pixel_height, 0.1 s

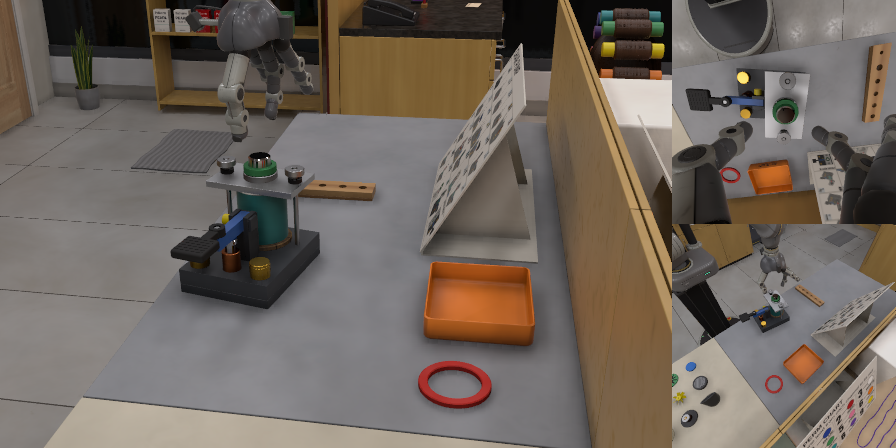R -127 373 1194, 0 100 1, 37 -1 93, 81, tips 0 -55 176, 30 125 157, 0 49 178, -30 125 157. Base. Camera 625, -1 42 91, 100 2 0

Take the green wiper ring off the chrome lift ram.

R256118243501501499497t500499500i500500501m500499500r500500501 B500500500
